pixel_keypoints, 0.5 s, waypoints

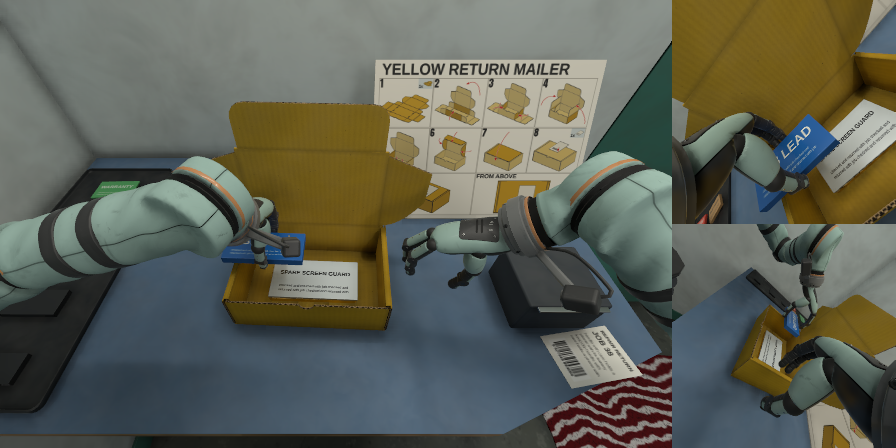R 131 68 419, -13 63 76, -93 -35 13, 45, tips 12 11 104, 17 68 106, 4 68 105. L -105 33 477, -1 67 74, -5 74 -67, 47, tips 13 -8 105, 17 -68 105, 3 -68 105. Base. Head 0 35. Camera 1285, 0 -67 -74

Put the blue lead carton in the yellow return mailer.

R638487499618586500574561499t500501500i500500500m500500500 L474481580476577579480539553t501485499i500510499m500505499 B500500500
